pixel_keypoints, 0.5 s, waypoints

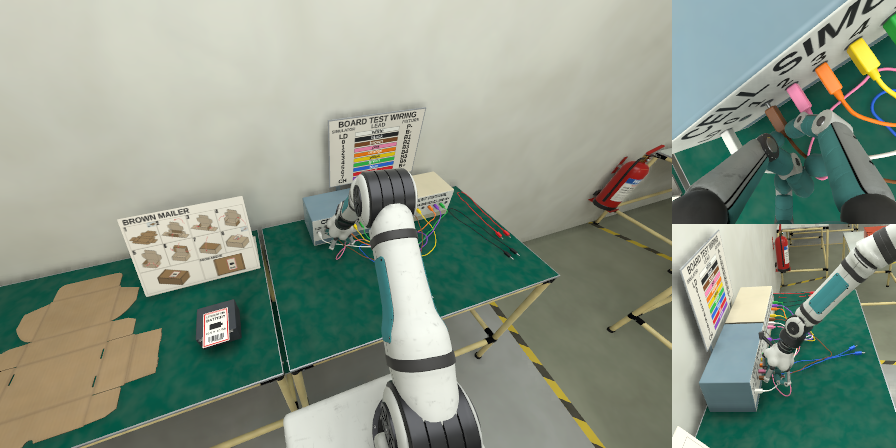R 0 43 1123, -16 31 94, 28 92 -26, 39, tips 0 28 100, 10 2 141, 16 22 109, -16 22 108, -10 2 141. Base. Camera 1731, 0 -73 -68

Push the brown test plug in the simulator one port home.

R503495507496497508500520506t500501500i490496495m500500500r500500500l509495496 B501500500
